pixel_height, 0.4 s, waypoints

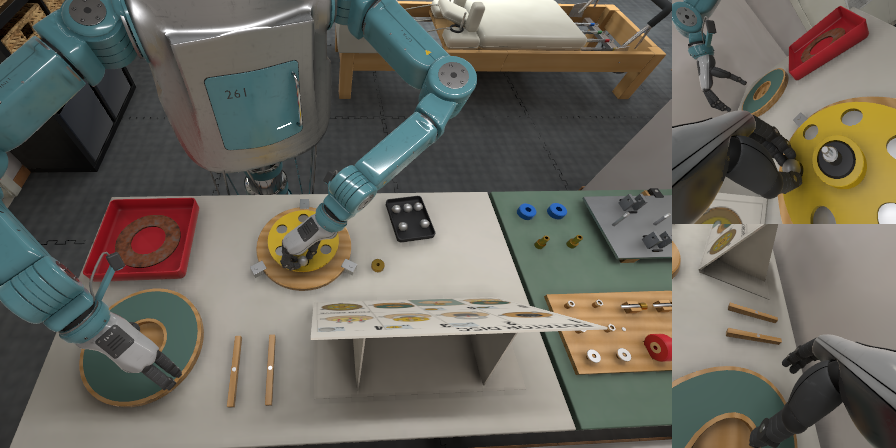R -303 648 145, -8 99 6, 79 10 -60, 89, tips 15 -5 124, 21 99 126, 4 99 125. L -52 678 363, -1 100 -1, 87 1 49, 17, tips 15 -31 124, 24 -62 125, 7 -64 126. Base. Camera 736, 3 83 56, 100 -3 0

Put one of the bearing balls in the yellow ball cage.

R153355088t500500500m500500501 L301257058500504500486t500492498i499502499m499505498 B500500500
